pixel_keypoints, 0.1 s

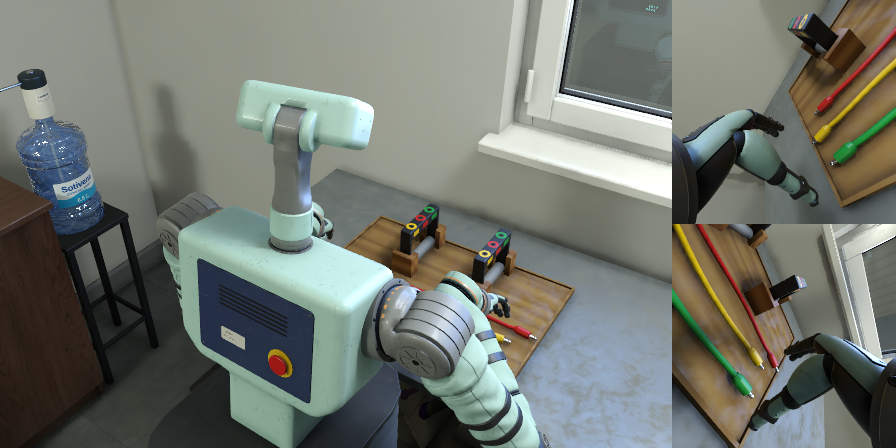R 320 214 1417, 36 80 48, 51 -60 62, 81, tips 13 -10 103, 18 89 104, 3 90 105. L -40 57 1625, -15 67 73, -45 61 -65, 81, tips 13 10 103, 18 -89 104, 3 -90 105. Base. Camera 1092, -3 -82 -58

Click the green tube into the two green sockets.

R640589500t500500500i500500500m500500500 L501486487480555491502516489t500500500m500500500 B500500500
